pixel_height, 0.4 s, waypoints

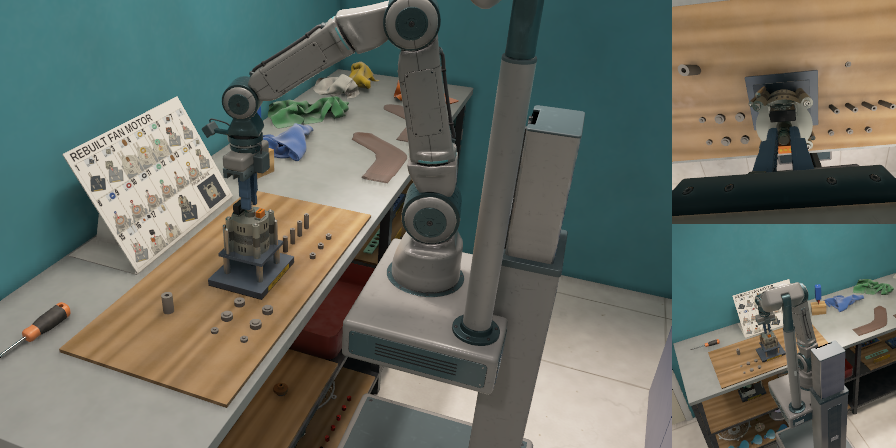R -168 636 1221, 1 100 -1, 38 0 92, 14. Base. Camera 827, 1 49 87, 100 -2 0

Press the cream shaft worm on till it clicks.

R248197198500500500498 B500500500
